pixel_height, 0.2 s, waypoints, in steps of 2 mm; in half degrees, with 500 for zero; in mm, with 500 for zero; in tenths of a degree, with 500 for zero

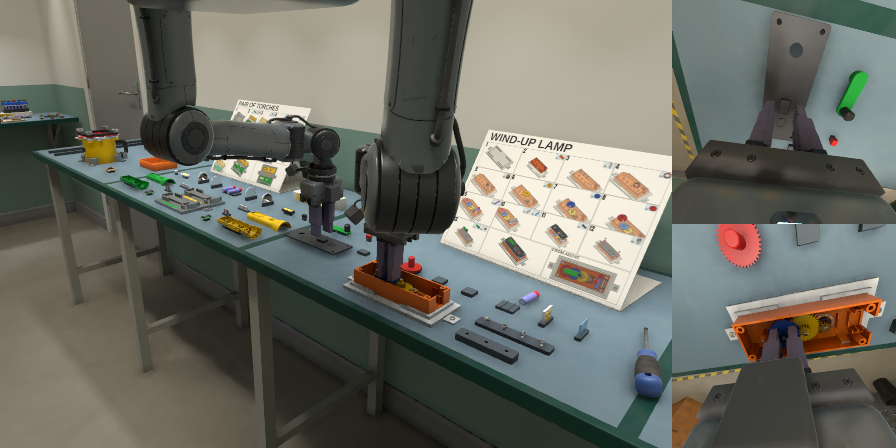R 104 399 844, 0 100 0, 71 0 -70, 13. L -32 401 1084, 0 100 0, 70 0 71, 28. Base. Camera 1245, 0 34 94, 100 0 0

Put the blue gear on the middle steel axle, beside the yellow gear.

R388272422500500500487 L321228423
